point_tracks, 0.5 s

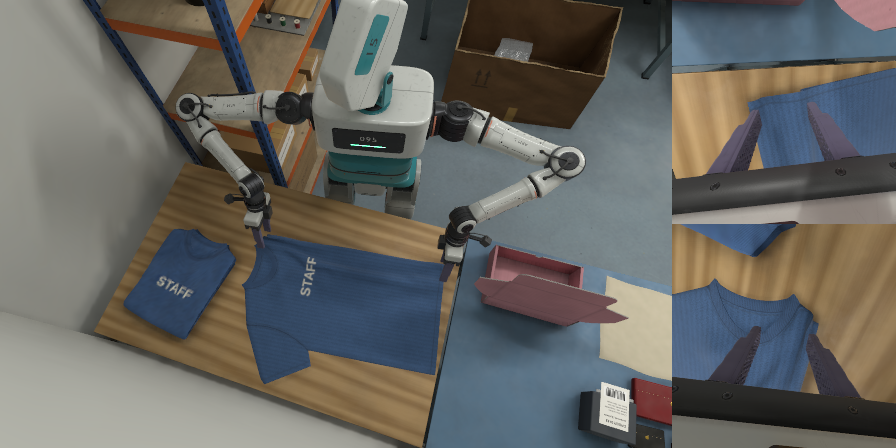R -254 45 1441, 1 63 78, 21 -76 61, 64. L 359 149 1353, 1 63 78, -21 76 -61, 64. Base. Camera 1397, -6 -41 -91
0: (257.8, 213.8, 1.347)
1: (259.4, 245.2, 1.415)
2: (266.9, 226.6, 1.466)
10: (451.0, 246.9, 1.260)
11: (442.6, 278.6, 1.328)
12: (443.8, 257.5, 1.379)
base: (0.000, 0.000, 0.000)

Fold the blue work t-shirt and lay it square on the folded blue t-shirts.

0: (254.3, 224.6, 1.329)
1: (256.4, 255.2, 1.399)
2: (263.9, 235.7, 1.449)
10: (449.9, 258.5, 1.242)
11: (441.3, 289.5, 1.312)
12: (442.7, 267.4, 1.362)
